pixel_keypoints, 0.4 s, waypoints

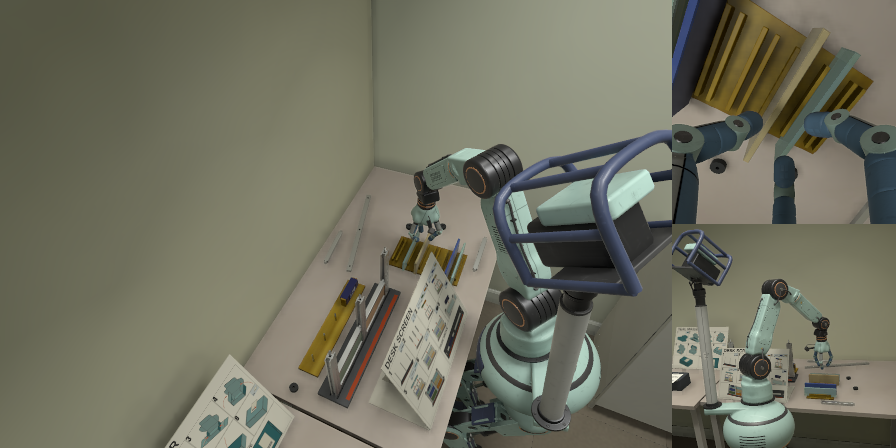R 307 39 1510, 7 70 71, -90 -27 35, 38, tips 0 -27 147, 23 13 146, -23 14 147. Base. Camera 1266, -8 -69 -72

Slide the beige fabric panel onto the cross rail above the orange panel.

R588488514594526513576519515i500500500m500500500 B500500500
